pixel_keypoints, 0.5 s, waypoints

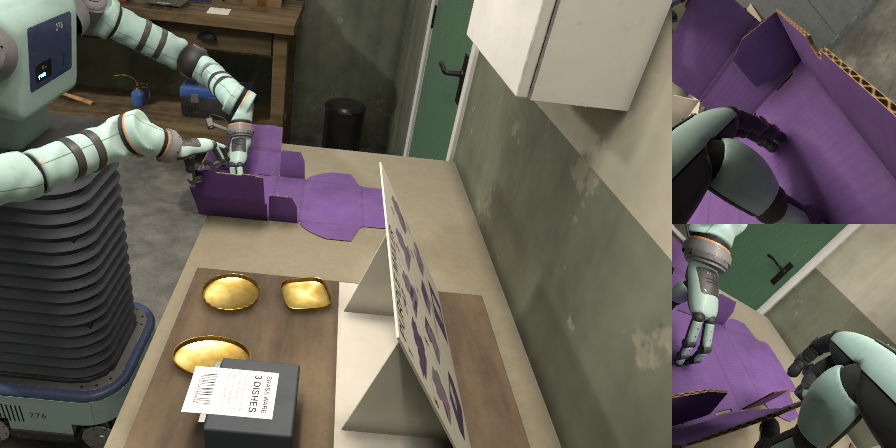R -255 -104 1128, 25 67 70, 79 -56 25, 28, tips 12 11 91, 13 67 91, 5 37 62. L -242 -98 1334, -3 85 53, -13 -53 84, 76, tips 13 4 105, 18 -85 105, 3 -84 105. Base. Camera 657, 10 -84 -53

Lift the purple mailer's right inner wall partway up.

R359331525374406528389388530t500500500i500500499m500500499 L399376502402431501402457506t501498500i500501500m500498501 B500500500
